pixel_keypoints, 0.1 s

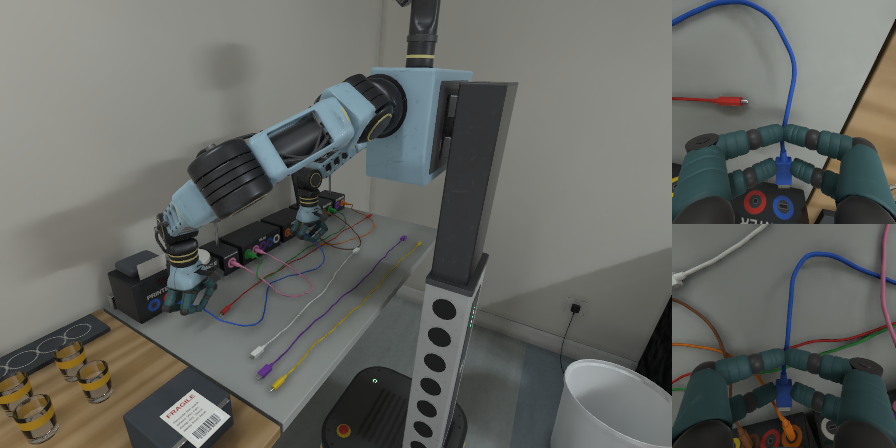R -86 61 1167, 1 93 38, -77 24 -59, 0, tips 19 -5 109, 19 7 109, -19 13 107, -19 -14 107. L -332 205 816, 1 92 39, -29 38 -88, 0, tips 19 5 109, 19 -7 109, -19 -14 108, -19 13 107. Base. Camera 566, 2 -92 -40

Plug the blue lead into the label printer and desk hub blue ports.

R453483482456532484451536481t500506496i500490493m500494496r500507496 L334571499339640499347633497t500494496i500510492m500508496r500493496 B500500500
